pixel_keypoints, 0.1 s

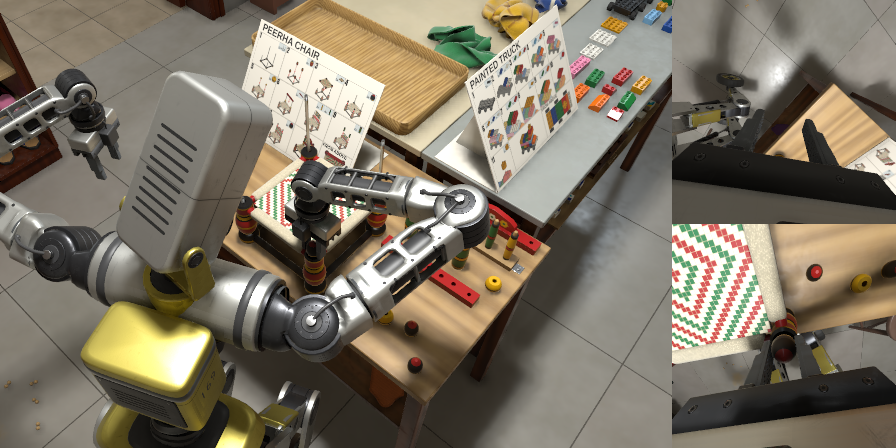R -47 51 1268, -1 62 79, 76 51 -40, 31. L -504 -133 1326, 0 62 78, 27 -75 60, 54. Base. Camera 1899, 0 -62 -78

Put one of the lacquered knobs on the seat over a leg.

R476481501473524502481546499 L256348500281392500264427500 B500500500
